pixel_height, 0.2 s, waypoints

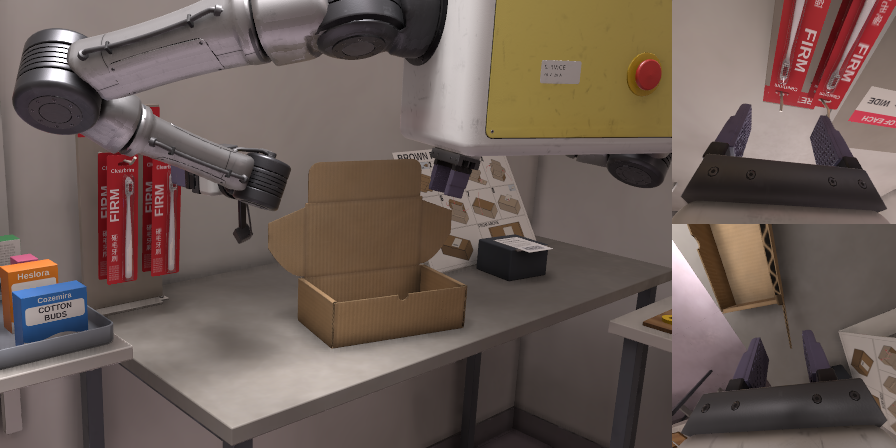R 228 259 1446, -23 97 -9, -44 -2 90, 44. L -223 204 1235, -68 3 73, -73 3 -68, 74. Base. Camera 496, 1 23 97, 100 -4 0

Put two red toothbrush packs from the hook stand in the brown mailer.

R445187237 L198165298501504505500
